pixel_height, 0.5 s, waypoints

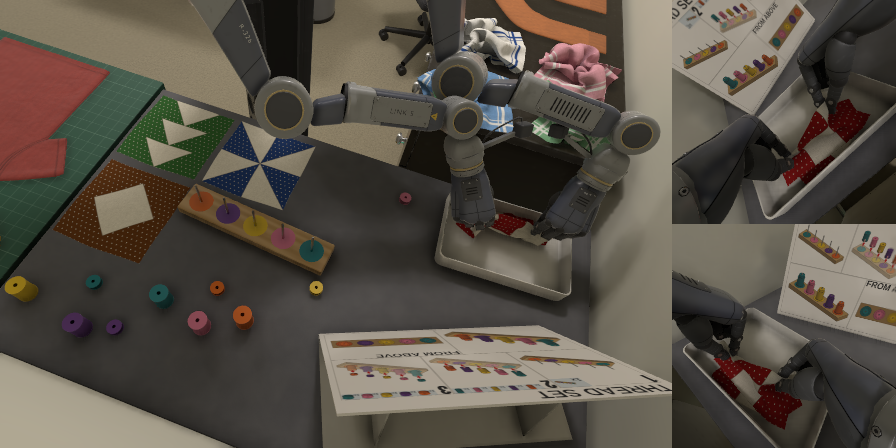R 368 694 416, 46 88 10, 1 10 -99, 0, tips 13 43 125, 20 53 126, 6 45 62, -11 44 55, -22 42 51. L 476 693 400, 0 100 10, 48 -8 87, 0, tips 15 -40 125, 16 -53 126, 6 -45 63, -10 -43 56, -22 -41 51. Base. Camera 740, 8 87 49, 100 -9 0

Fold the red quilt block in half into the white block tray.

R486215056t503520493i499481492m500500500r500500500l500500500 L539224057500500500500t505465482i508535480m500500500r500500500l500500500 B500500500
